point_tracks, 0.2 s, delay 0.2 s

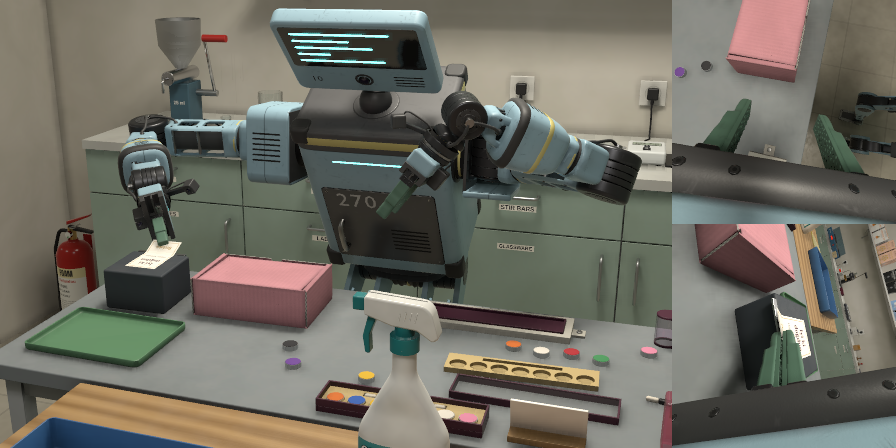R -336 35 1691, 29 58 -76, -11 -77 -63, 0. L 96 -29 1547, -59 75 29, 30 -14 95, 69. Base. Camera 1514, -1 -95 -31
0: (154.2, 206.3, 1.783)
1: (163.3, 245.1, 1.697)
2: (160.9, 237.2, 1.685)
10: (431.1, 154.3, 1.512)
11: (395.0, 203.8, 1.589)
12: (383.0, 209.9, 1.505)
base: (0.000, 0.000, 0.000)

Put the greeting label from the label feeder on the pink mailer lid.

0: (153.3, 200.4, 1.777)
1: (162.5, 239.3, 1.692)
2: (160.0, 231.3, 1.679)
10: (431.1, 154.3, 1.512)
11: (394.9, 203.9, 1.589)
12: (383.0, 209.9, 1.505)
